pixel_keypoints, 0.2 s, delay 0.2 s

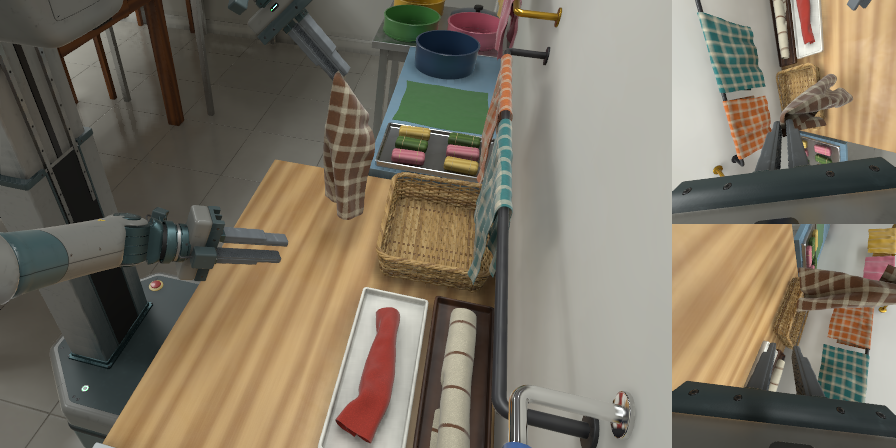R -107 44 939, 86 8 51, 38 -77 -52, 29. L 5 -275 932, 66 66 35, -71 39 59, 10. Base. Camera 1616, 3 -74 -67

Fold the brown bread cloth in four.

R376529500 L455192501496277499506266503 B500500500
